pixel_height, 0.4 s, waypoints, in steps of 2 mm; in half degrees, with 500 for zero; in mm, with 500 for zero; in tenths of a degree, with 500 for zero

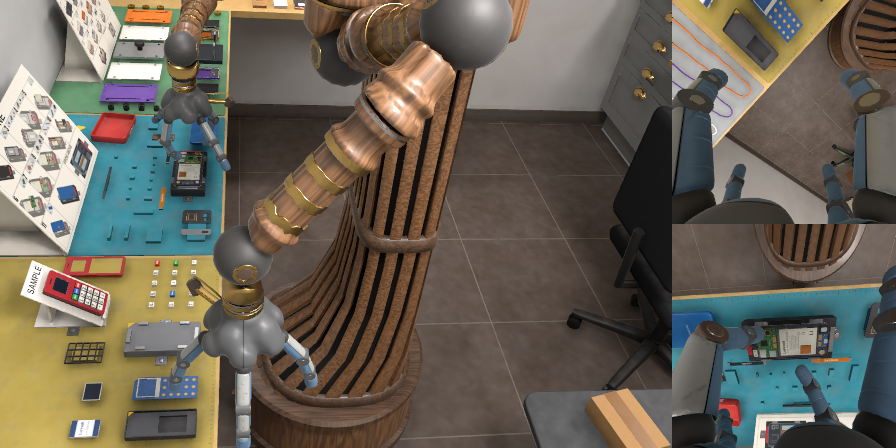R -299 1024 1491, 2 100 2, -67 2 -74, 70, tips 0 -51 179, 146 0 157, 0 39 179, -146 0 158. L -72 917 677, 0 100 0, -9 0 100, 195, tips 0 110 179, 110 0 179, 0 -110 179, -110 0 179. Base. Camera 1937, 6 64 76, 100 -9 0

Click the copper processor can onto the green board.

R185149457500482500468t500521499i500500500m500487499r501500501 L243380510500500500500 B500500500
